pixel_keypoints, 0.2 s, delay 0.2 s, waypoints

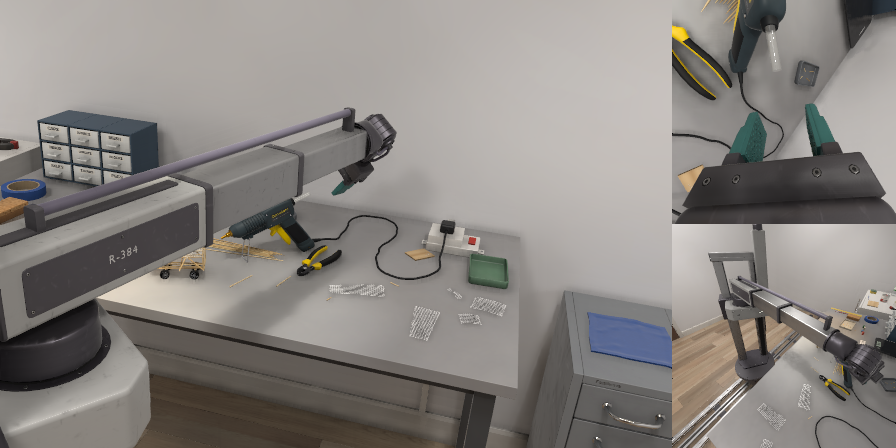R -6 -106 1544, -53 51 68, -51 -83 23, 50. Base. Camera 694, 7 -92 -39

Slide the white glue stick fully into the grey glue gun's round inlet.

R544385502520440507505403501 B500500500
